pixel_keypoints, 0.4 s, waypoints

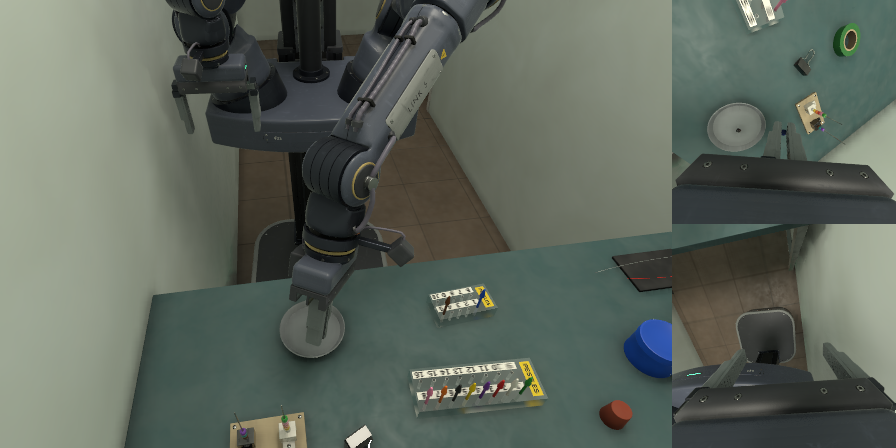R -205 -181 760, 0 70 71, -100 5 -5, 110. L -26 144 558, -14 92 38, -34 31 -89, 7. Camera 599, 0 -70 -71

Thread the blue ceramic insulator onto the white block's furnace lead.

L501558445474684455476667451
